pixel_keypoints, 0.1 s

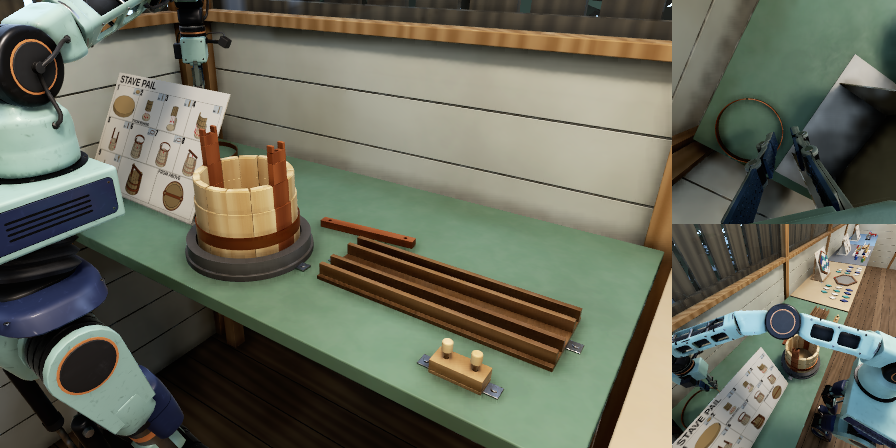R -359 -313 1451, 1 89 45, 17 44 -88, 26. Base. Camera 545, -1 -89 -45

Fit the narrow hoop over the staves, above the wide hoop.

R360256500366321500365327500 B502515500
